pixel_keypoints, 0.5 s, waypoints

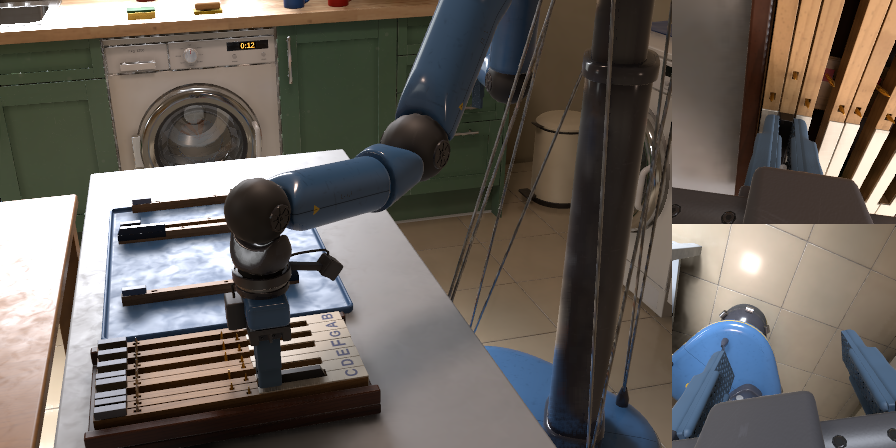R 333 -300 2050, 2 91 42, 71 -31 63, 94. L -85 187 1003, 2 91 42, -23 -40 89, 10. Base. Camera 658, -2 -91 -42

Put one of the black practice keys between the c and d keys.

R629256500 L426597500429704507435736493 B500499500
